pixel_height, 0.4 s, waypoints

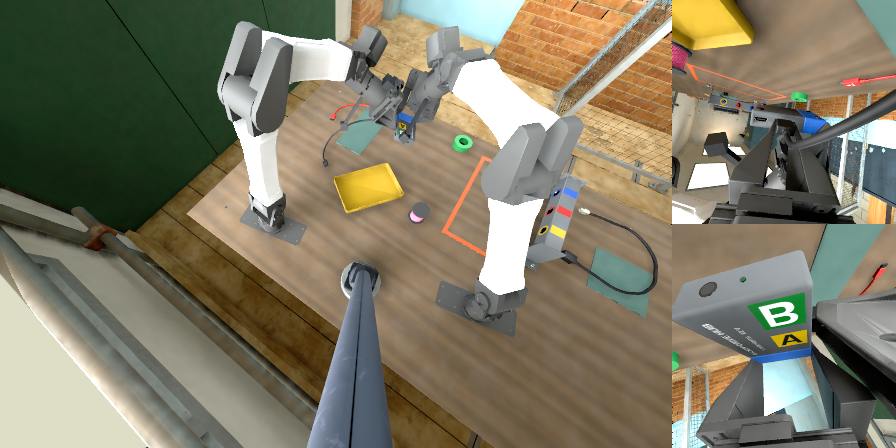R 221 515 579, -8 80 59, -94 -26 23, 60. L 167 500 533, 83 55 -12, 14 1 99, 19. Camera 621, 0 92 39, 100 0 0

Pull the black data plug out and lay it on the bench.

R405110126500499499495 L390118141499500500495
